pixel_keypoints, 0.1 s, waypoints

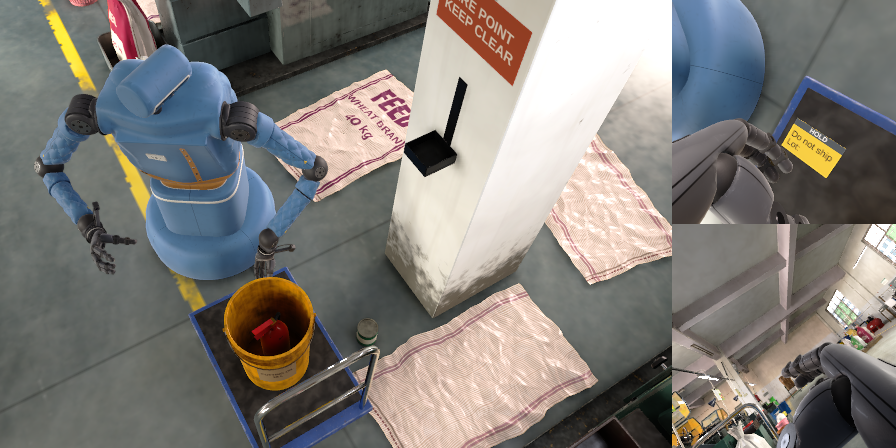R -668 87 1799, 96 23 -18, -28 51 -81, 96, tips 17 -13 122, 29 106 123, 6 107 125, -18 107 121. L -264 213 2211, -4 97 24, 29 24 -93, 45, tips 18 -15 123, 26 -77 125, 6 -77 125, -15 -76 121. Camera 2256, 2 -55 -83

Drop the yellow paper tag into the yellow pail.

R253526500297525500276556500 L435546517431593517433586513t500501500i500501499m500500500r500499500
